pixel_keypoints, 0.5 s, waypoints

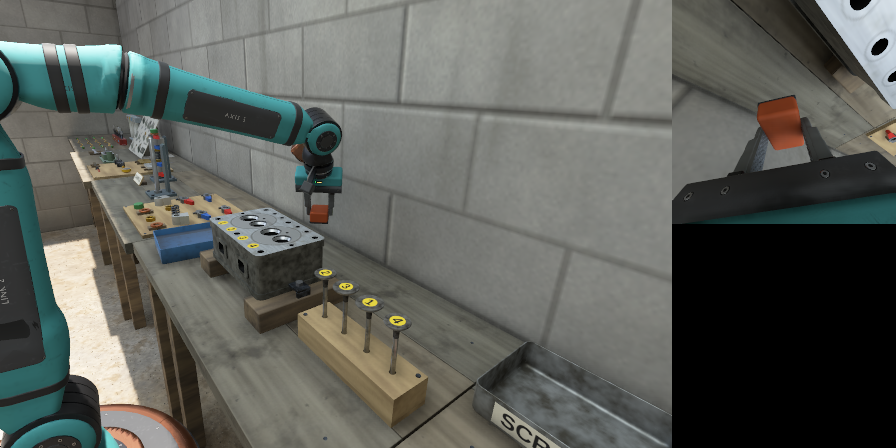R -42 -37 945, -2 73 69, -100 -3 1, 45. Camera 1233, 3 -94 -35

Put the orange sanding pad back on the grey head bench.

R494476558498525560478528542
